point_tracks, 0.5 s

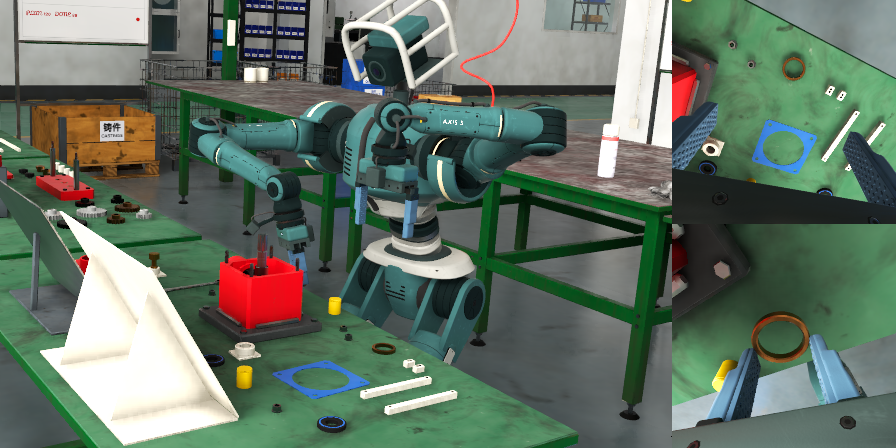R -79 121 2082, 18 98 13, -28 -8 96, 44. L 91 1 1767, -7 97 24, 71 21 -67, 110. Base. Camera 654, 6 -97 -23
0: (289.9, 224.7, 2.066)
1: (303.2, 278.8, 2.052)
2: (296.2, 274.9, 2.113)
10: (387.8, 161.5, 1.738)
11: (408.9, 231.0, 1.724)
12: (357.9, 216.4, 1.810)
base: (0.000, 0.000, 0.000)

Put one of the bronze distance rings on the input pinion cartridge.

0: (258.3, 208.2, 2.127)
1: (284.4, 251.7, 2.088)
2: (267.1, 261.0, 2.116)
10: (387.9, 161.6, 1.739)
11: (409.1, 231.0, 1.724)
12: (358.0, 216.4, 1.811)
